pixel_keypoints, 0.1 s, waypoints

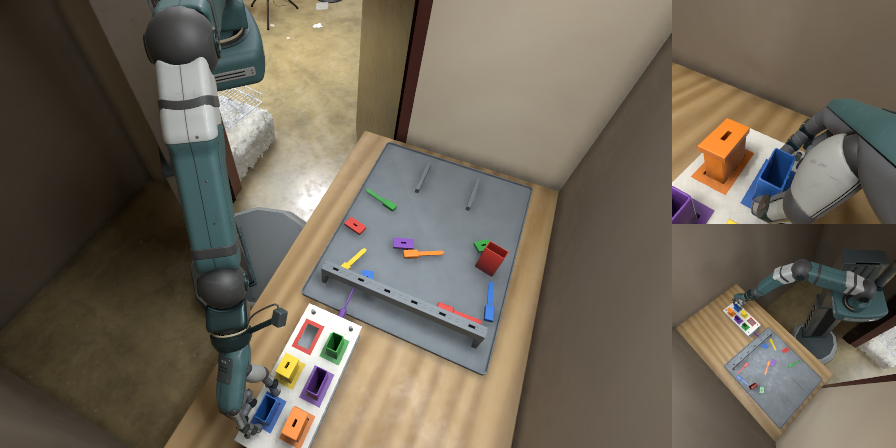R -122 318 682, 43 67 61, -40 74 -54, 30, tips 15 15 125, 15 78 125, 6 43 73. Base. Camera 828, 0 -58 -81

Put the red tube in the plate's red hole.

R387718444440741454423791448t500496500i500504500m500500500 B500500500
